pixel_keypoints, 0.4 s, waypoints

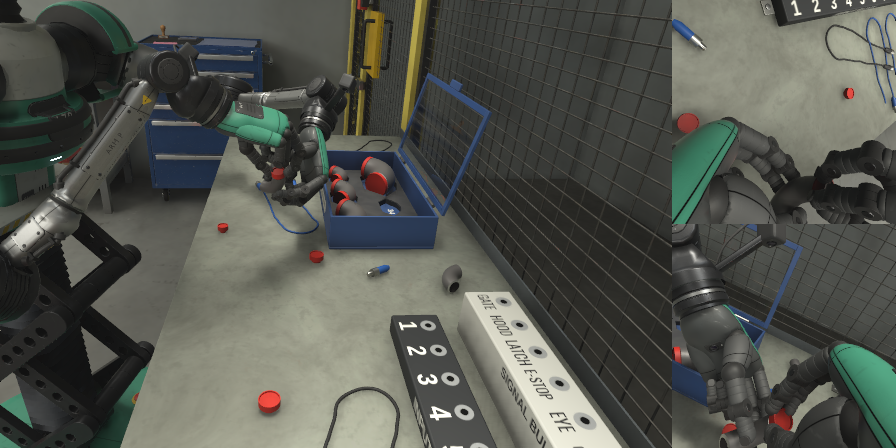R -94 -88 753, 12 69 71, 98 -21 4, 9, tips 16 35 123, 24 54 125, 7 63 125, -10 43 56, -22 42 50. L -97 -63 785, -72 46 -52, -51 -86 -4, 18, tips 15 -28 124, 24 -62 126, 6 -61 126, -10 -40 66, -21 -39 59. Base. Camera 462, 5 -89 -45

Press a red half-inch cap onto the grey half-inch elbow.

R422316501434417501447414500t502519492i498493497m499484493r500500500l500500500 L493399500437433500443449499t502472489i497513495m499513493r500500495l501500496
